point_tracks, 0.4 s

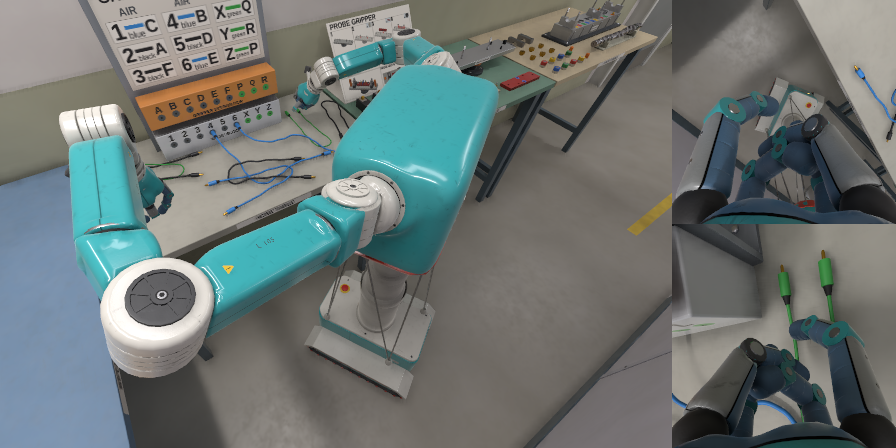R -148 -449 1241, -54 26 80, 69 68 25, 0, tips 0 16 97, 15 0 123, 0 -16 73, -15 0 123. L -356 -20 628, -15 49 86, -66 -69 28, 0, tips 0 -16 97, 15 0 123, 0 16 73, -15 0 123. Base. Camera 1597, 1 -62 -78
0: (311.7, 87.6, 1.145)
1: (294.6, 104.0, 1.238)
2: (298.4, 108.0, 1.243)
3: (0.000, 0.016, 0.097)
4: (0.015, 0.000, 0.123)
5: (0.000, -0.016, 0.073)
6: (-0.015, 0.000, 0.123)
10: (127.0, 174.3, 0.525)
11: (149.4, 209.1, 0.631)
12: (154.6, 216.2, 0.625)
13: (0.000, -0.016, 0.097)
14: (0.015, 0.000, 0.123)
15: (0.000, 0.016, 0.073)
16: (-0.015, 0.000, 0.123)
base: (0.000, 0.000, 0.000)

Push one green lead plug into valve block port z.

0: (307.3, 95.2, 1.174)
1: (292.0, 110.0, 1.271)
2: (295.5, 114.0, 1.276)
3: (0.000, 0.023, 0.085)
4: (0.016, 0.000, 0.123)
5: (0.000, -0.017, 0.079)
6: (-0.016, 0.000, 0.123)
10: (126.6, 174.0, 0.525)
11: (149.1, 208.9, 0.630)
12: (154.3, 215.9, 0.625)
13: (0.000, -0.023, 0.084)
15: (0.000, 0.017, 0.078)
